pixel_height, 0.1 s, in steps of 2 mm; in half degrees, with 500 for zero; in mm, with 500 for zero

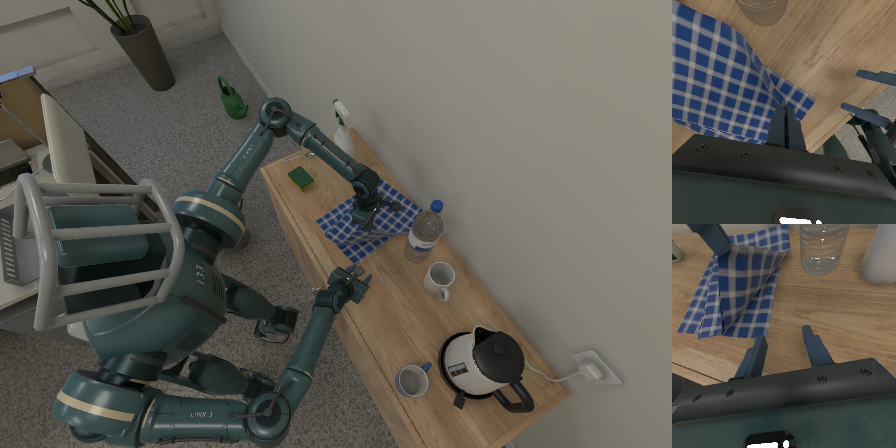R 47 983 362, 44 66 61, 81 0 -58, 50. L 76 923 495, 9 99 -12, -54 -6 -84, 2. Camera 1855, -3 88 48, 100 3 0

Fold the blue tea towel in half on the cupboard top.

R362263431501498499500 L362217473497517495501
